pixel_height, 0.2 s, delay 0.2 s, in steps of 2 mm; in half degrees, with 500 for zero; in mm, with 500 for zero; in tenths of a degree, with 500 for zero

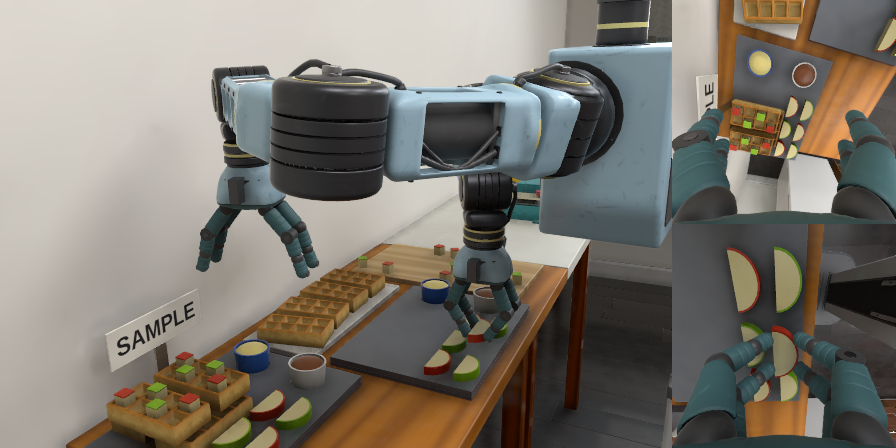R 209 424 872, 0 100 1, 86 0 -51, 18, tips 19 -17 130, 19 17 130, -19 17 131, -19 -17 131. L -117 270 772, 0 100 0, 96 0 -29, 112, tips 19 71 128, 19 -71 128, -19 -71 128, -19 71 128. Base. Camera 1331, -1 28 96, 100 4 0

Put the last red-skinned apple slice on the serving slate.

R482329451499499500486t500505499i500493498m500494498r500506498 L256261530t500500499i500500500m500500500r500500499 B500500500
